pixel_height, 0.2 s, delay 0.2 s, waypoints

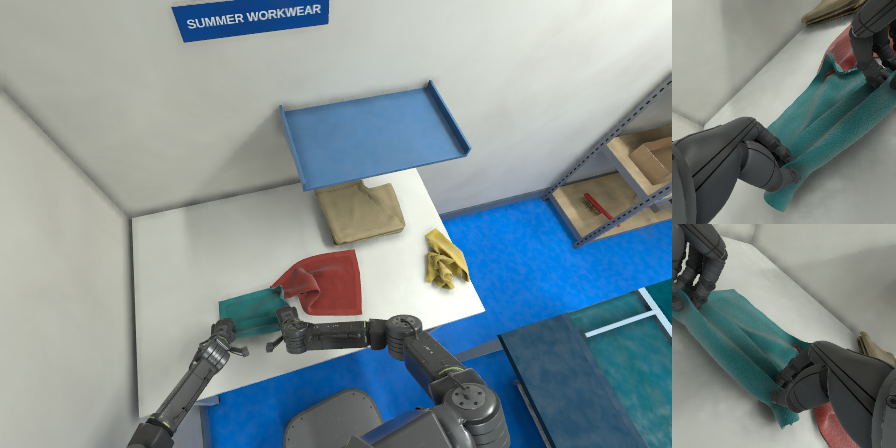R -111 1179 248, -8 100 -6, -34 3 94, 2, tips 12 31 105, 17 45 105, 4 46 105, -11 41 102, -23 42 92. L -267 1174 212, 6 100 -2, 17 -3 -98, 5, tips 14 -25 106, 18 -44 106, 4 -43 106, -11 -39 102, -23 -40 92. Base. Camera 1214, 5 88 47, 100 -6 0

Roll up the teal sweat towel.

R280316045482501498498t502517494i500491497m500496498r500500500l500500500 L231325055482500495495t500480493i499510496m500504498r500500500l500500500 B500500500
